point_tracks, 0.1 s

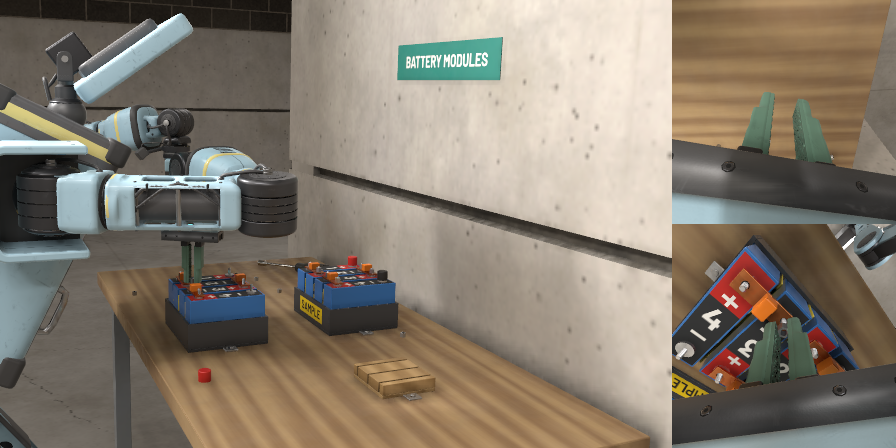R -279 102 1499, -3 98 17, -100 -5 9, 9. L -400 -45 1925, -3 98 17, -14 -17 97, 20. Base. Camera 495, 3 -98 -17
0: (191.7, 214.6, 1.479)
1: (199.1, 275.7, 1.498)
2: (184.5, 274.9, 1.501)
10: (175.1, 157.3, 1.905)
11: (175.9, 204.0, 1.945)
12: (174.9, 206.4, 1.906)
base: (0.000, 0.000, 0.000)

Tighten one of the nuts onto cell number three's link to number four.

0: (192.0, 216.9, 1.480)
1: (197.0, 277.7, 1.500)
2: (187.0, 277.2, 1.501)
10: (175.2, 157.3, 1.905)
11: (175.9, 204.0, 1.945)
12: (175.0, 206.4, 1.906)
